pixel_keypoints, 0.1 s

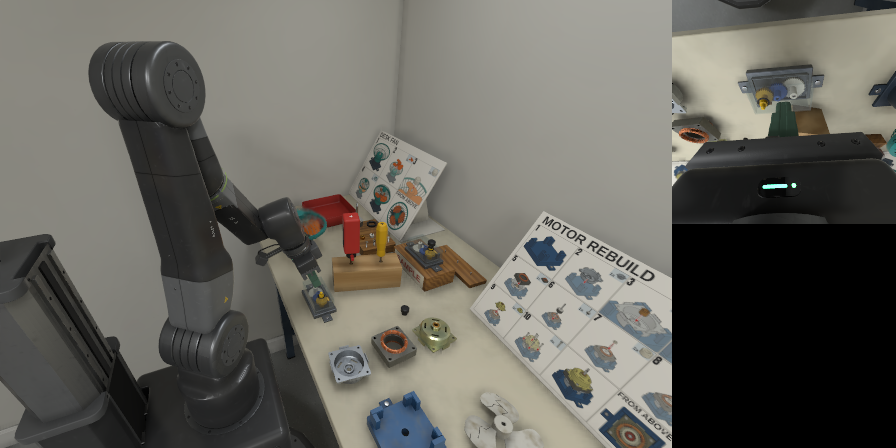R -53 151 859, 31 74 59, -39 -47 79, 0. Base. Camera 649, -2 -85 -52

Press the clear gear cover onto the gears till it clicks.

R462532494482591476475570513 B500500500
